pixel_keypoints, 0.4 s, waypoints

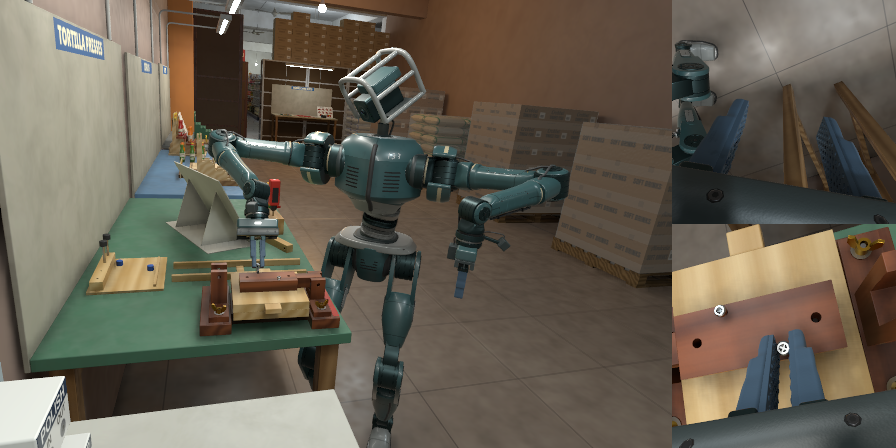R -210 106 1163, 7 96 -29, -96 -1 -26, 10. L 319 166 1112, -9 96 28, -34 23 -91, 56. Base. Camera 1387, 8 -95 -29

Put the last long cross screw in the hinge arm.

R421499502425562501417562503 L630529500 B500500500
